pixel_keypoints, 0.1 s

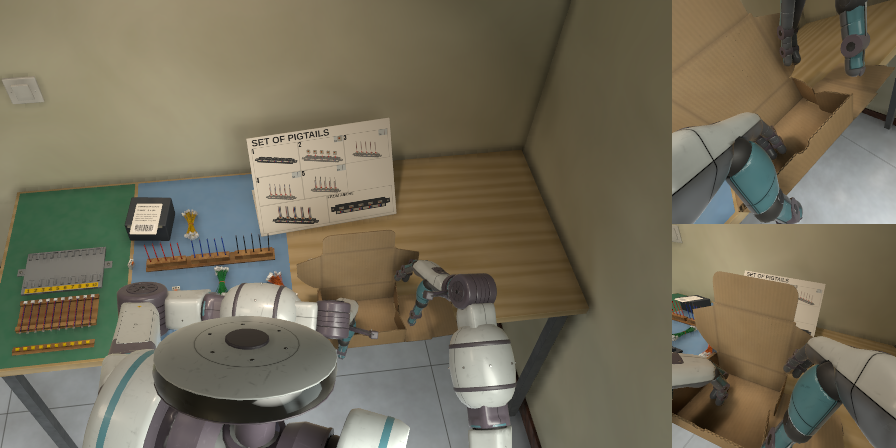R 185 189 1760, -41 59 70, -15 -80 59, 110, tips 21 -8 153, 30 122 155, 6 122 155. L 23 298 1788, -3 71 70, -15 69 -71, 79, tips 21 -8 153, 30 -107 155, 6 -108 155. Base. Camera 2403, 1 -63 -78

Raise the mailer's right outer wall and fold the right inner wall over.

R610575501591646502576575500t501495499i500508499m500508499 L510627504504695500510646504t500501500i501500500m499497501 B500500500
